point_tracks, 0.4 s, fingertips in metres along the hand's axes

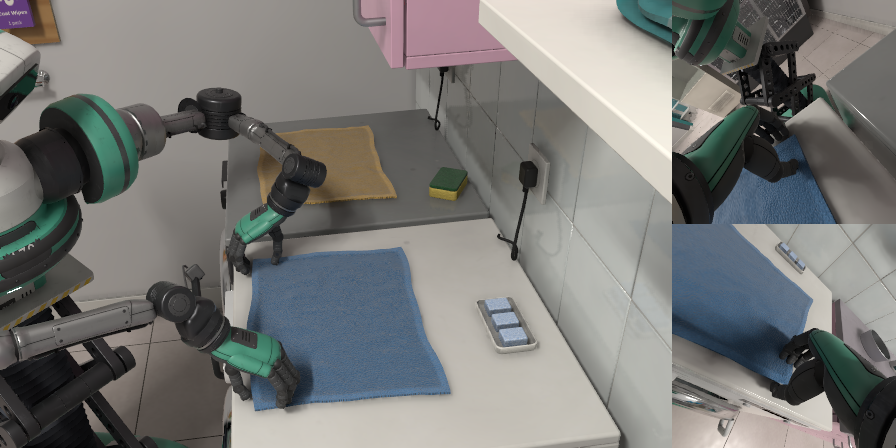R -112 255 1065, 5 85 52, 100 -9 4, 39, tips 15 20 124, 21 74 125, 4 74 125, -12 73 122, -28 75 109. L -150 72 1365, 6 85 52, 99 -10 4, 40, tips 15 -18 124, 21 -73 125, 4 -73 125, -12 -73 122, -27 -75 109. Camera 786, -5 -85 -53
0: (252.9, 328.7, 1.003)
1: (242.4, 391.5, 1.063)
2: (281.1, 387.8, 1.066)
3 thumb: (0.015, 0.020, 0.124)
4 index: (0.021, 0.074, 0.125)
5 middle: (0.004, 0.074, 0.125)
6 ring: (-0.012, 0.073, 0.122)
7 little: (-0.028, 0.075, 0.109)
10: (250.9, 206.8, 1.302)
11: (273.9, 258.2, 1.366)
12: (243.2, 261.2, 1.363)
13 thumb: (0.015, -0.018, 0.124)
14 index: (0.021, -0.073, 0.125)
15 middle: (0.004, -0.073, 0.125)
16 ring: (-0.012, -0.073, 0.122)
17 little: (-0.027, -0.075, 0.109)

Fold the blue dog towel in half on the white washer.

0: (254.7, 330.5, 1.004)
1: (247.1, 392.7, 1.065)
2: (278.3, 389.9, 1.067)
3 thumb: (0.015, 0.026, 0.124)
4 index: (0.021, 0.069, 0.125)
5 middle: (0.004, 0.068, 0.125)
6 ring: (-0.012, 0.065, 0.122)
7 little: (-0.028, 0.067, 0.109)
10: (252.3, 207.9, 1.303)
11: (268.9, 259.8, 1.366)
12: (249.9, 261.6, 1.365)
13 thumb: (0.015, -0.022, 0.124)
14 index: (0.021, -0.067, 0.125)
15 middle: (0.004, -0.065, 0.125)
16 ring: (-0.012, -0.065, 0.122)
17 little: (-0.027, -0.067, 0.109)
